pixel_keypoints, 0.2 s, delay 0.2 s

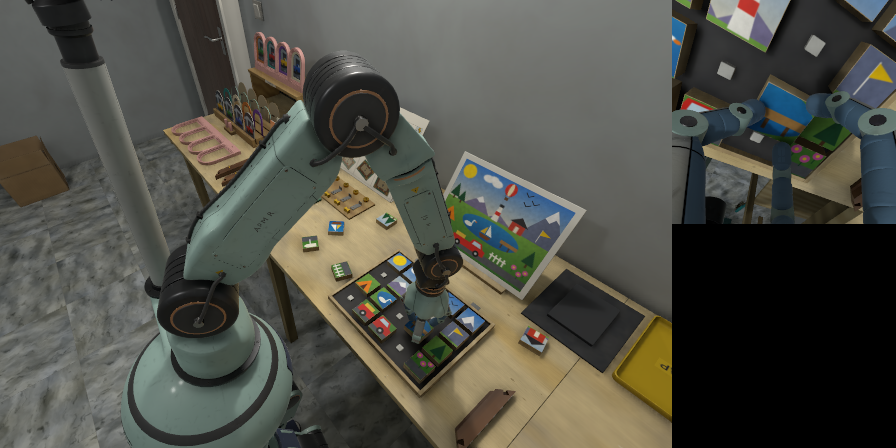R 200 237 824, 4 73 69, 61 52 -59, 43, tips 0 -26 145, 28 13 147, -28 14 147. Base. Camera 805, -4 -73 -69

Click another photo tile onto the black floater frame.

R589607512575640506590661517t500505498i487495496m513495496 B500500500
